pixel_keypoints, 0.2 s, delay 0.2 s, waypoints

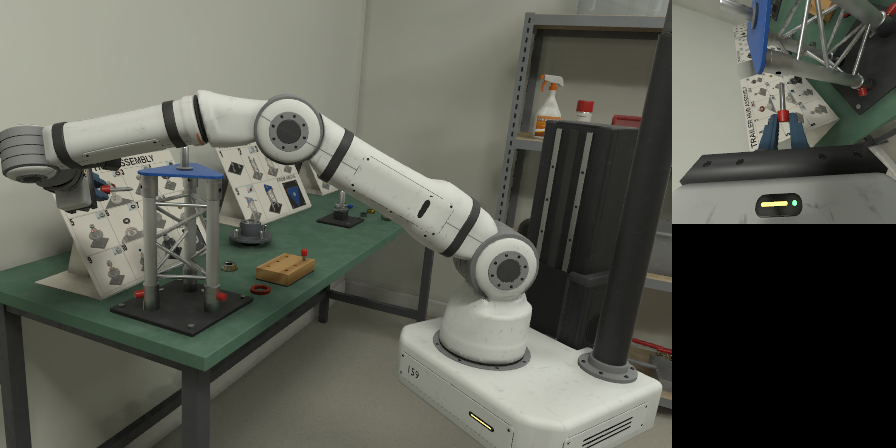R -433 -62 1007, 3 17 98, 22 96 -17, 14. Base. Camera 490, 7 -96 -26

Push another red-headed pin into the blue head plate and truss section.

R238420506269439504271454507 B500500500
